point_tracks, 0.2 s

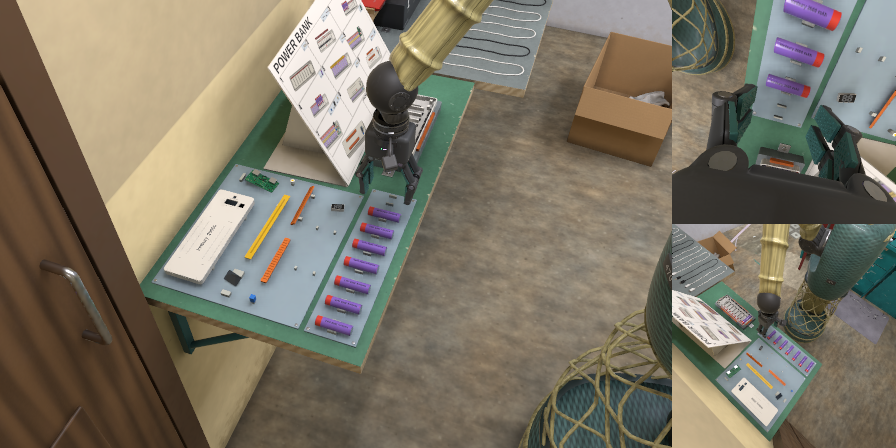R 101 -73 1227, 4 66 75, -93 -24 26, 76. Camera 926, -3 -67 -74
0: (389.3, 137.4, 1.137)
1: (411.5, 190.7, 1.214)
2: (364.1, 179.4, 1.239)

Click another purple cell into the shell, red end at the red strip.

0: (388.5, 145.3, 1.139)
1: (410.6, 198.3, 1.215)
2: (363.3, 186.9, 1.240)
